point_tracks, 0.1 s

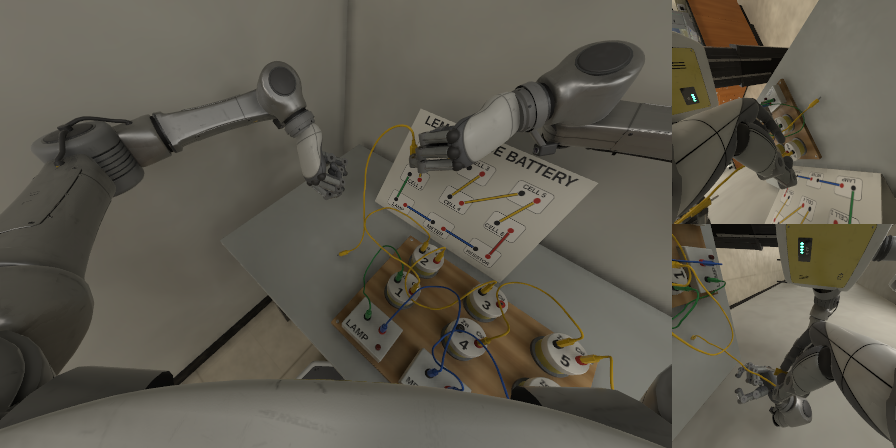R 138 -124 427, -67 -10 74, -61 64 -47, 0, tips 18 41 122, 19 62 123, 7 49 68, -11 47 60. L 20 -101 575, 77 26 58, 15 -96 24, 13, tips 16 -30 122, 18 -71 124, 7 -47 80, -11 -43 71. Base. Camera 618, 0 -59 -81
0: (490.8, 142.9, 0.339)
1: (415.7, 149.7, 0.432)
2: (410.4, 155.4, 0.423)
3: (0.018, 0.041, 0.122)
4: (0.019, 0.062, 0.123)
5: (0.007, 0.049, 0.068)
6: (-0.011, 0.047, 0.060)
10: (300.3, 159.6, 0.505)
11: (344.3, 174.3, 0.579)
12: (342.4, 186.9, 0.571)
13: (0.016, -0.030, 0.122)
14: (0.018, -0.071, 0.124)
15: (0.007, -0.047, 0.080)
16: (-0.011, -0.043, 0.071)
base: (0.000, 0.000, 0.000)

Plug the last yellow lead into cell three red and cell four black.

0: (497.2, 135.7, 0.329)
1: (418.7, 144.1, 0.422)
2: (413.5, 149.9, 0.412)
3: (0.018, 0.044, 0.121)
4: (0.019, 0.060, 0.123)
5: (0.007, 0.048, 0.070)
6: (-0.011, 0.046, 0.063)
10: (302.8, 166.7, 0.533)
11: (344.5, 177.9, 0.607)
12: (342.8, 190.3, 0.601)
13: (0.017, -0.030, 0.122)
